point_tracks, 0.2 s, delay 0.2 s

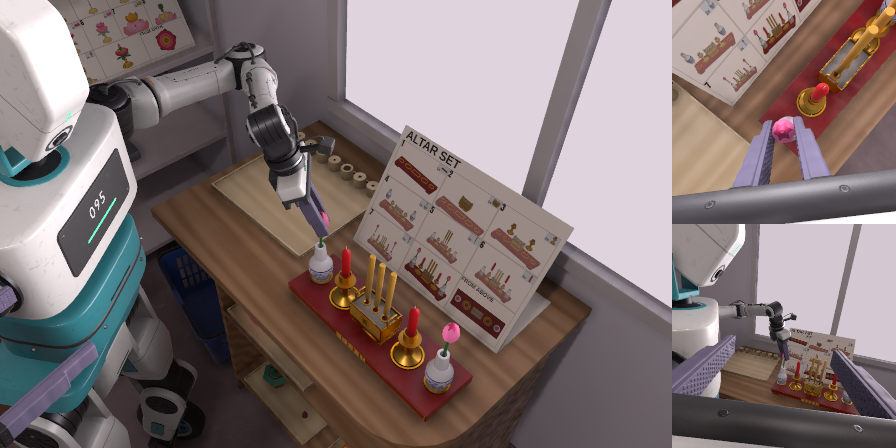R -342 119 730, 53 -56 64, 84 42 -34, 128. L -28 0 1241, 34 65 68, 0 73 -69, 26. Camera 1089, 0 -70 -72
0: (-53.1, 401.2, 0.653)
1: (0.3, 296.3, 0.755)
2: (87.3, 356.2, 0.705)
10: (298.1, 181.2, 1.159)
11: (320.8, 231.6, 1.225)
12: (321.1, 214.8, 1.257)

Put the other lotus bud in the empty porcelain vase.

0: (-52.9, 401.2, 0.653)
1: (0.4, 296.3, 0.755)
2: (87.5, 356.2, 0.705)
10: (298.2, 181.6, 1.160)
11: (320.8, 235.2, 1.220)
12: (321.2, 212.2, 1.263)
